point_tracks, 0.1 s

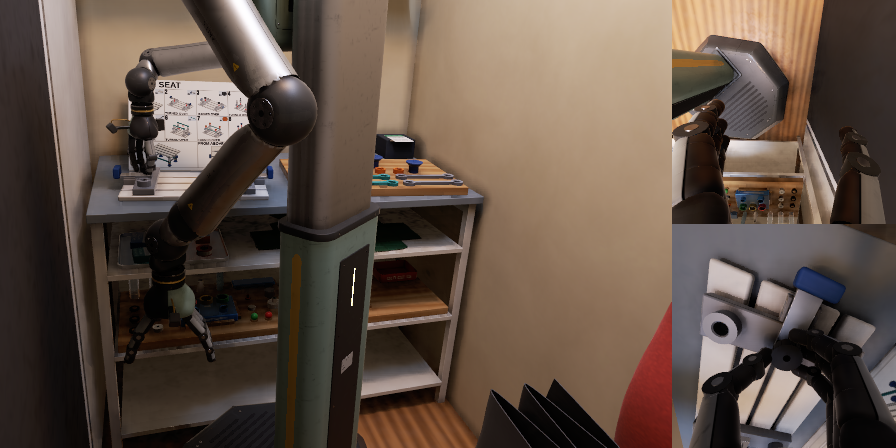R -535 -161 1570, -6 93 36, -62 -32 72, 29, tips 0 -21 144, 23 14 145, 0 25 147, -23 15 145. L -319 247 1076, -7 94 33, -95 3 -30, 126, tips 0 76 145, 23 -74 147, 0 -74 147, -23 -74 147. Base. Camera 1301, 6 -93 -35
0: (142.3, 123.5, 1.526)
1: (148.5, 168.0, 1.552)
2: (142.1, 163.8, 1.587)
3: (0.000, -0.021, 0.144)
4: (0.023, 0.014, 0.145)
5: (0.000, 0.025, 0.147)
6: (-0.023, 0.015, 0.145)
10: (168.4, 295.2, 1.036)
11: (129.9, 354.7, 1.055)
12: (208.7, 347.2, 1.098)
13: (0.000, 0.076, 0.145)
14: (0.023, -0.074, 0.147)
15: (0.000, -0.074, 0.147)
16: (-0.023, -0.074, 0.147)
base: (0.000, 0.000, 0.000)

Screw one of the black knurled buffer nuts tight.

0: (142.5, 124.2, 1.527)
1: (147.7, 168.0, 1.558)
2: (143.3, 165.1, 1.582)
3: (0.000, -0.013, 0.141)
4: (0.023, 0.015, 0.145)
5: (0.000, 0.013, 0.144)
10: (168.6, 295.1, 1.037)
11: (130.1, 354.6, 1.055)
12: (208.8, 347.1, 1.098)
